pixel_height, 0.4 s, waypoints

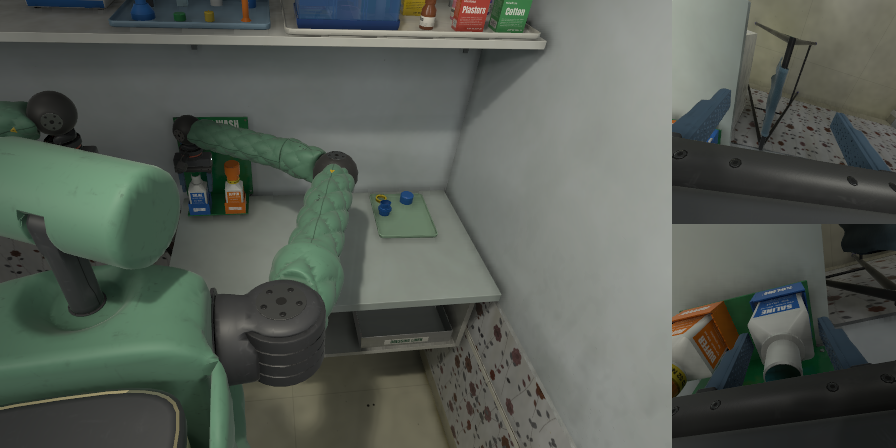R -407 851 1206, 0 100 0, -99 0 -13, 72. L -552 635 841, 0 100 0, -98 0 -19, 110. Camera 957, 4 63 78, 100 -6 0

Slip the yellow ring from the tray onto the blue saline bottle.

R197157217500500500500 L082196322
